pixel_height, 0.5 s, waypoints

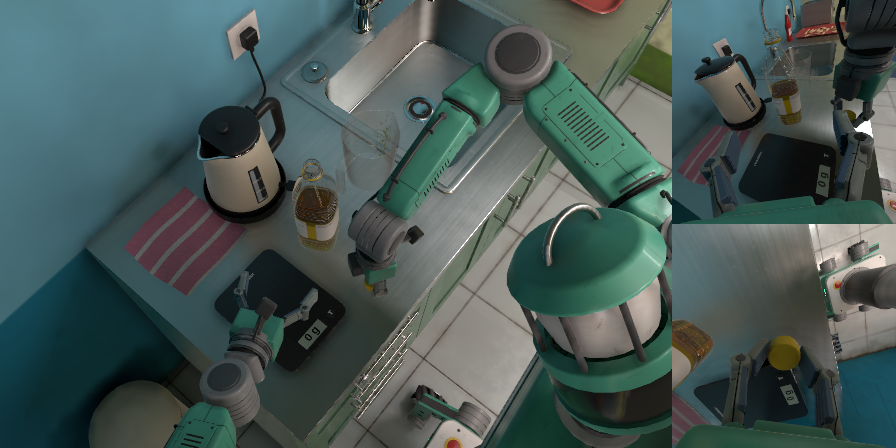R 45 1101 442, 0 100 0, 31 0 -95, 36. L -118 968 382, 24 37 89, 96 0 -26, 102. Base. Camera 1182, -2 89 46, 100 2 0

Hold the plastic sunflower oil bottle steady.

R361229238500564500492 L302235166
